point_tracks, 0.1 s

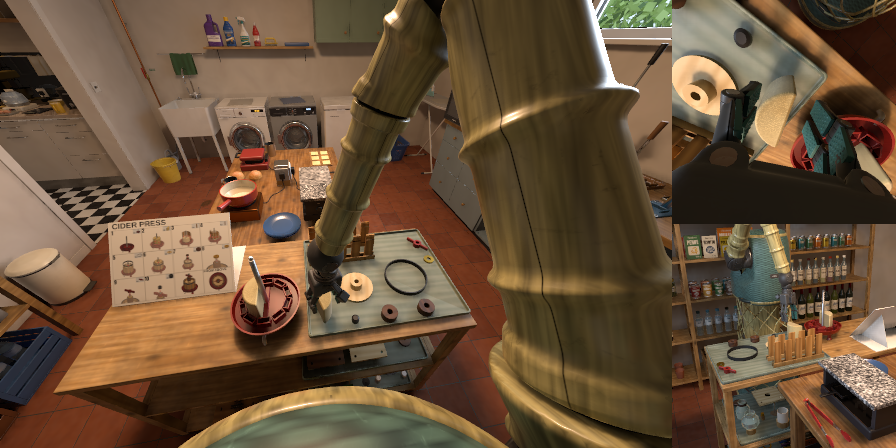R -36 230 686, -5 70 71, -90 28 -33, 66. Base. Head -8 40. Camera 742, 0 -77 -64
0: (323.9, 277.4, 0.601)
1: (336.0, 292.7, 0.701)
2: (310.2, 303.5, 0.672)
base: (0.000, 0.000, 0.000)
head: (-0.139, 0.698)

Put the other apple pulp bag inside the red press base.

0: (324.3, 277.6, 0.603)
1: (336.3, 292.8, 0.703)
2: (310.7, 303.7, 0.675)
head: (-0.137, 0.698)
